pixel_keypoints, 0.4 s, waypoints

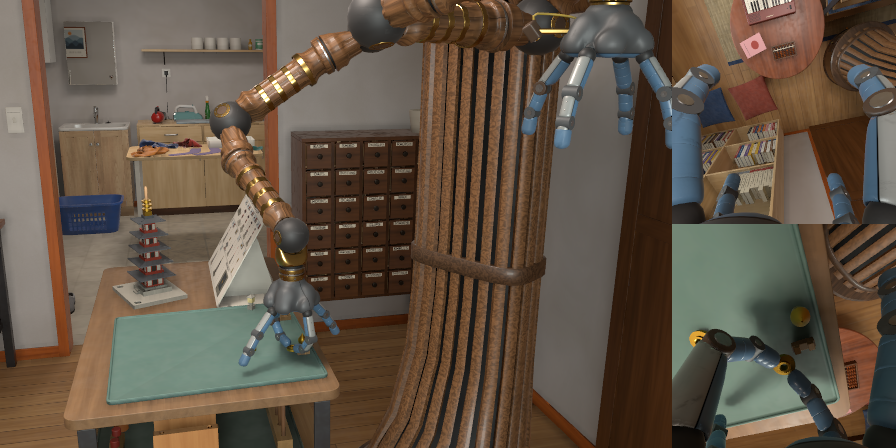R -105 299 1599, -1 97 25, 66 20 -73, 21, tips 0 -21 163, 136 0 165, 0 20 163, -137 0 164. L 391 -140 1002, -1 97 25, -72 -18 67, 195, tips 0 110 179, 110 0 179, 0 -110 179, -110 0 179. Base. Camera 721, 1 -97 -25

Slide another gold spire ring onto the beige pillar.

R454598496452666493459671500t500505497i486500509m500493496r513500509 L766237501692351501832369501 B500501500
